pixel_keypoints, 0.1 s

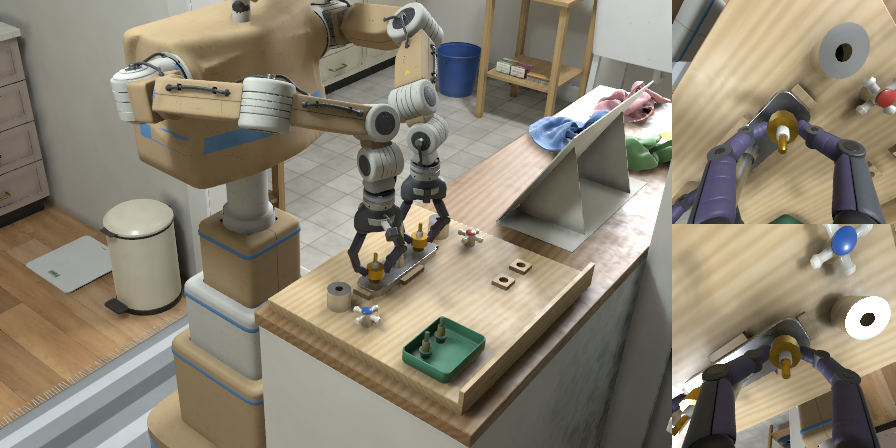R 79 87 1561, -1 85 52, -97 12 -21, 27, tips 0 -21 145, 0 23 146. L 177 27 1659, -1 85 52, 99 -5 9, 27, tips 0 21 145, 0 -23 146. Base. Camera 960, 0 -85 -52

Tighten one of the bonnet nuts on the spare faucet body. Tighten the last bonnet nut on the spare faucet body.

R541486500547566495531561505t500544470i500441449 L586442500589519496575515504t500456470i500559449 B500500500
